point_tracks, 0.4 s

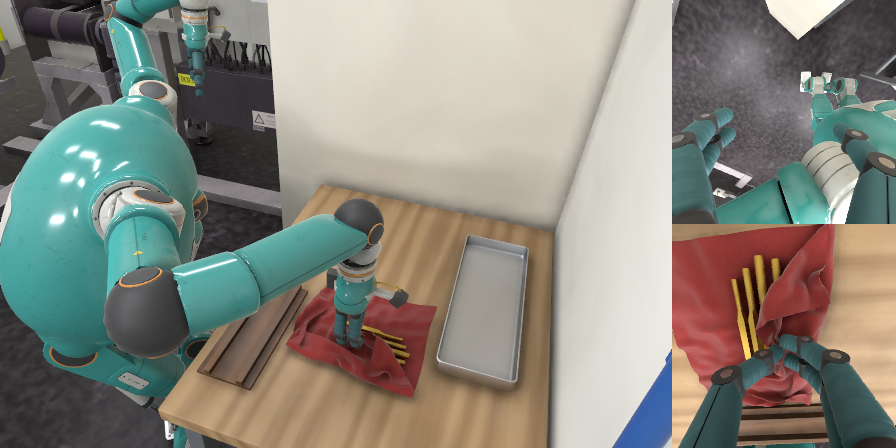R 29 187 844, -1 80 60, -35 56 -75, 0, tips 0 -8 146, 12 3 147, -12 5 147. L -349 -359 1270, -10 81 57, 25 58 -78, 106, tips 0 62 145, 12 -61 146, -12 -61 146. Base. Camera 1583, 1 -80 -60
0: (354.6, 282.2, 0.772)
1: (354.3, 330.0, 0.852)
2: (350.4, 338.6, 0.837)
3: (0.000, -0.008, 0.146)
4: (0.012, 0.003, 0.147)
5: (-0.012, 0.005, 0.147)
10: (194.7, 32.6, 1.202)
11: (198.4, 90.7, 1.221)
12: (196.4, 72.9, 1.319)
13: (0.000, 0.062, 0.145)
14: (0.012, -0.061, 0.146)
15: (-0.012, -0.061, 0.146)
base: (0.000, 0.000, 0.000)

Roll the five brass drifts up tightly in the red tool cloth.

0: (362.3, 266.7, 0.798)
1: (360.3, 316.9, 0.873)
2: (356.5, 324.8, 0.857)
3: (0.000, 0.018, 0.131)
4: (0.012, -0.016, 0.136)
5: (-0.012, -0.015, 0.136)
10: (194.8, 32.8, 1.202)
11: (198.5, 90.9, 1.221)
12: (196.5, 73.0, 1.320)
13: (0.000, 0.063, 0.145)
14: (0.012, -0.061, 0.147)
